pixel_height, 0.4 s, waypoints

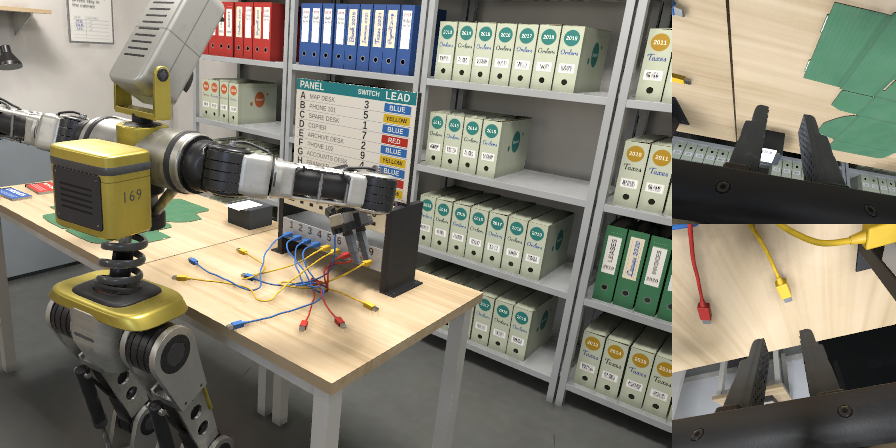R 99 514 1377, 33 90 -29, 67 0 75, 29. L -545 462 1686, 32 87 38, -76 0 65, 29. Base. Camera 647, 2 30 95, 100 -7 0

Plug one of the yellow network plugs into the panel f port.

R361278078500502500500 L143190185 B500500500
